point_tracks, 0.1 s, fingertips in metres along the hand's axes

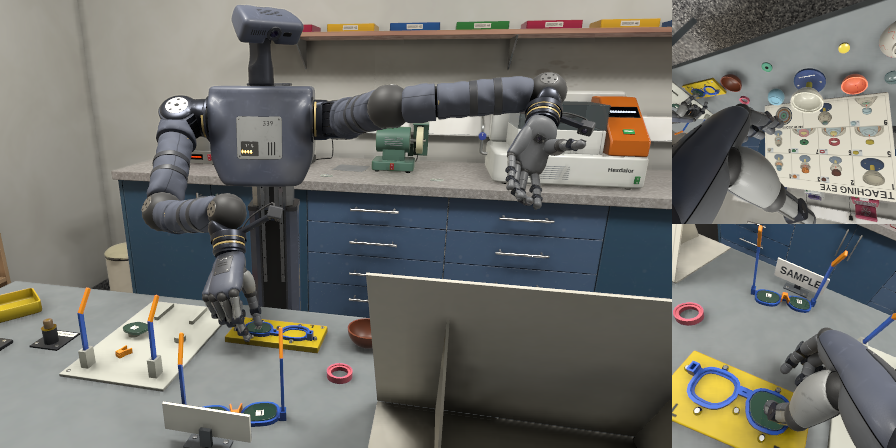R -151 183 853, 33 92 22, -21 29 -93, 22, tips 16 22 125, 15 74 126, 6 43 74, -10 40 66, -21 39 59. L 368 -84 797, -4 44 -90, 47 -79 -40, 96, tips 15 12 123, 21 -106 124, 4 -106 125, -13 -107 122, -28 -104 102. Base. Camera 462, 0 -96 -29
0: (224.8, 264.8, 0.827)
1: (254.7, 319.4, 0.872)
2: (246.0, 330.9, 0.833)
3 thumb: (0.016, 0.022, 0.125)
4 index: (0.015, 0.074, 0.126)
5 middle: (0.006, 0.043, 0.074)
6 ring: (-0.010, 0.040, 0.066)
7 little: (-0.021, 0.039, 0.059)
10: (530.6, 151.4, 0.905)
11: (577.9, 143.4, 0.774)
12: (532.5, 200.8, 0.820)
13 thumb: (0.015, 0.012, 0.123)
14 index: (0.021, -0.106, 0.124)
15 middle: (0.004, -0.106, 0.125)
16 ring: (-0.013, -0.107, 0.122)
17 little: (-0.028, -0.104, 0.102)
base: (0.000, 0.000, 0.000)

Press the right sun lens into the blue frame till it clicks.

0: (224.1, 257.6, 0.824)
1: (254.2, 312.6, 0.871)
2: (244.3, 324.9, 0.827)
3 thumb: (0.010, 0.016, 0.125)
10: (531.1, 151.9, 0.904)
11: (578.5, 144.1, 0.773)
12: (532.9, 201.5, 0.819)
